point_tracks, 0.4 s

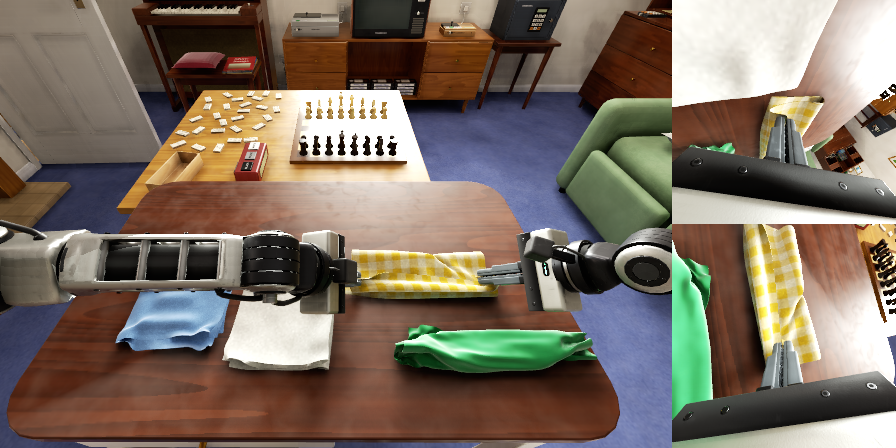R 256 89 519, -48 23 85, -1 -97 26, 2. L 29 92 515, 48 23 84, 0 -96 27, 2. Base. Head 0 46. Camera 1275, 0 -70 -72
0: (565.1, 268.0, 0.417)
1: (487.1, 282.1, 0.516)
2: (485.4, 269.2, 0.522)
10: (313.3, 270.2, 0.413)
11: (352.0, 271.1, 0.518)
12: (352.2, 284.2, 0.512)
base: (0.000, 0.000, 0.000)
head: (0.000, 0.797)

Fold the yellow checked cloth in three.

0: (566.1, 277.7, 0.418)
1: (488.4, 289.8, 0.517)
2: (486.6, 275.4, 0.523)
10: (312.7, 279.6, 0.415)
11: (350.6, 277.3, 0.520)
12: (350.8, 291.6, 0.514)
